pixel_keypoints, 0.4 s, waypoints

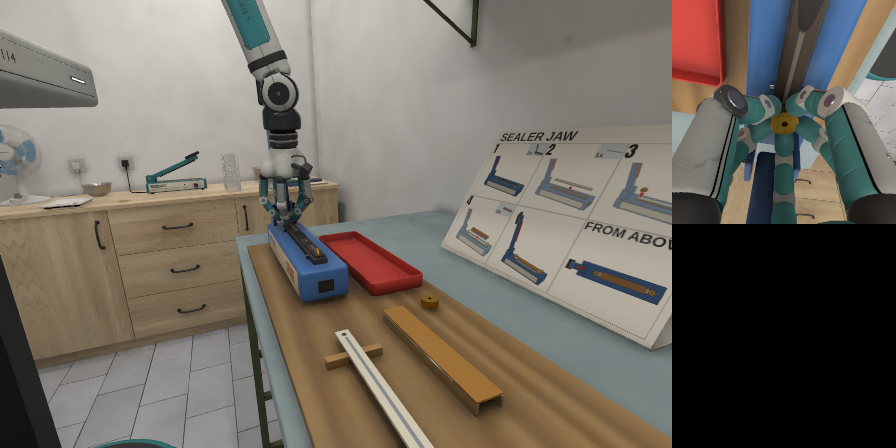R -108 -21 731, 0 93 37, -93 -13 35, 20, tips 0 -17 145, 16 -6 145, 11 14 145, -11 15 145, -17 -6 146. Camera 266, -4 -97 -25

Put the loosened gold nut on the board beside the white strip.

R448402498456483502446482494t500508496i490505494m494490494r507491493l512506493
